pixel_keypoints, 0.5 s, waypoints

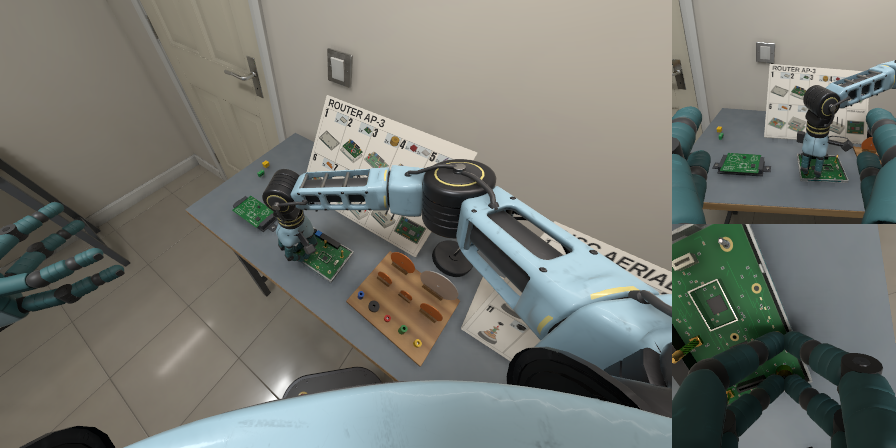R -96 74 652, 3 62 78, -83 45 -32, 0, tips 19 -6 131, 19 7 131, -19 7 131, -19 -7 131. L -340 23 322, 59 -61 52, 80 44 -40, 112, tips 19 66 131, 19 -66 131, -19 -66 131, -19 66 131. Base. Camera 1456, 0 -58 -81

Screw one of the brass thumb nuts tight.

R455502514466544505458545513t500502499i500495498m500493497r500507497 L129629506266560505229490505 B500500501
